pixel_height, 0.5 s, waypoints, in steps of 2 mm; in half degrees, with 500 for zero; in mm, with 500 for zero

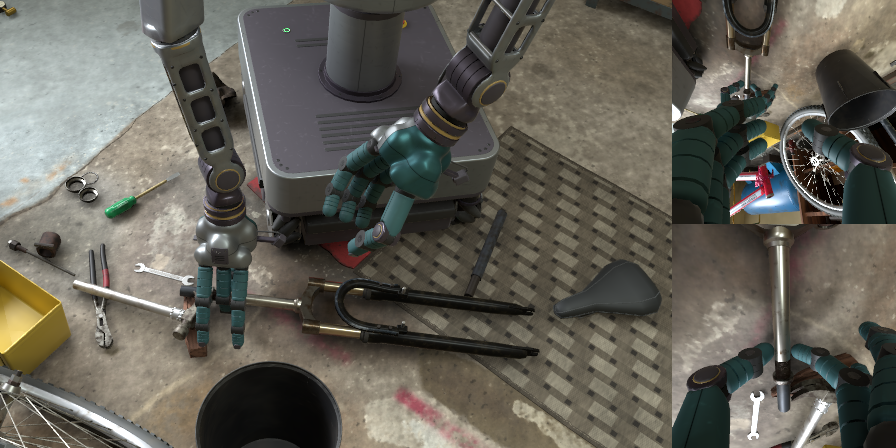R -139 1361 932, 3 99 -17, -9 -16 -98, 26, tips 0 -30 232, 37 125 232, 0 24 234, -37 127 231. L 102 998 841, -48 86 -18, 17 -11 -98, 56, tips 0 43 232, 37 -40 235, 0 -41 235, -37 -41 235. Camera 1402, 5 76 65, 100 -7 0

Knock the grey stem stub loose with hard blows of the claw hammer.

R231292022500489500504t500498499i500501501m500502500r500500500 L354225202500500500499t500500500i500500500m500500500r500500500
